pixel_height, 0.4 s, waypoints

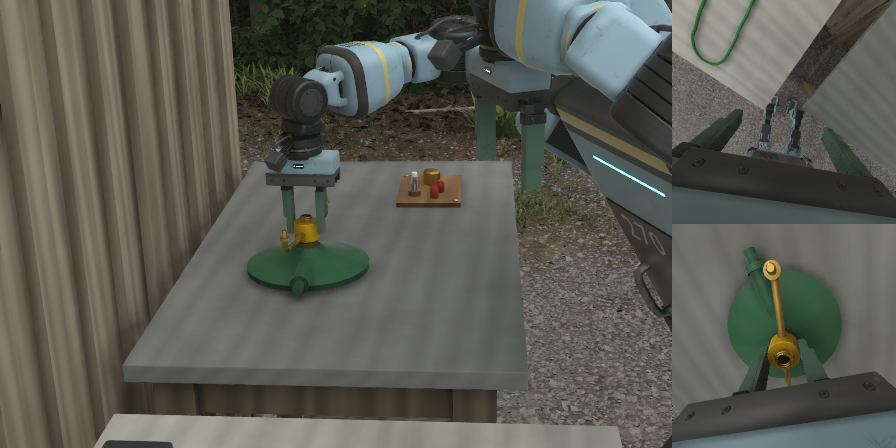R -74 617 1697, 1 100 0, -97 1 23, 39. L 175 370 1192, 0 100 0, -27 0 96, 110. Base. Camera 693, -1 34 94, 100 4 0

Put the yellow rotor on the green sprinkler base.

R305226072500472500490 L507162323 B500500500
